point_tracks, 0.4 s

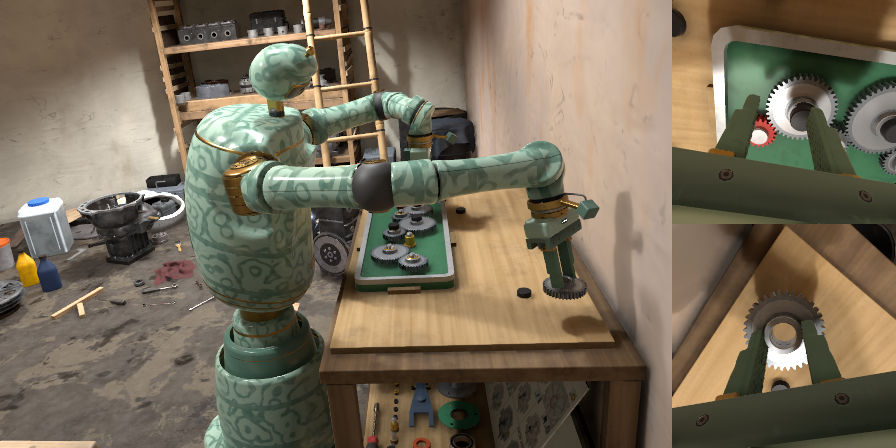R 414 96 1058, 26 95 19, -73 32 -60, 33. L 240 -98 1597, 11 93 35, -21 37 -90, 44. Base. Camera 617, -11 -93 -36
0: (549.2, 213.3, 1.035)
1: (569.0, 270.5, 1.074)
2: (554.7, 281.4, 1.042)
10: (419.5, 144.9, 1.554)
11: (421.3, 191.2, 1.568)
12: (423.1, 183.8, 1.626)
base: (0.000, 0.000, 0.000)

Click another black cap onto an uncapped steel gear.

0: (549.1, 212.8, 1.035)
1: (567.6, 271.0, 1.070)
2: (556.1, 279.8, 1.045)
10: (432.9, 138.6, 1.631)
11: (435.2, 182.7, 1.646)
12: (435.2, 175.8, 1.704)
